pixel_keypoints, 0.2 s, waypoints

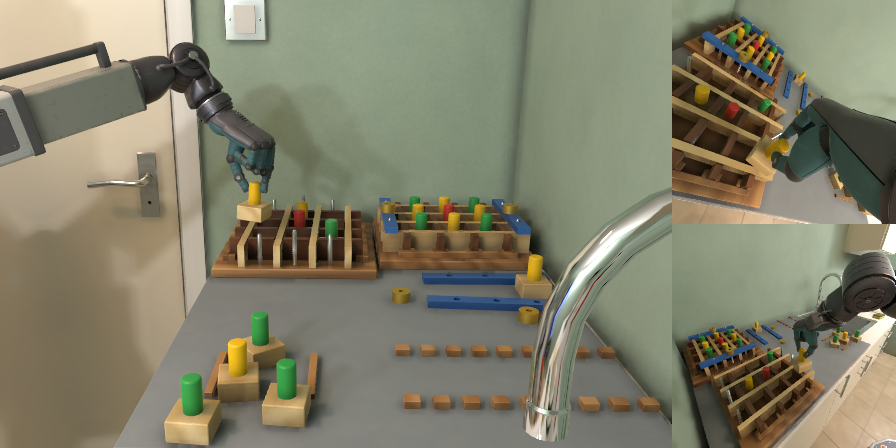R -144 -68 1122, -1 96 28, 98 6 -19, 1, tips 15 32 121, 16 64 122, 7 32 71, -8 28 65, -17 31 56. Base. Camera 1338, 1 -96 -29

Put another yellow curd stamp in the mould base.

R423336546421434545430434548t501511496i502488497m500500500r500500499l501500501 B500500500
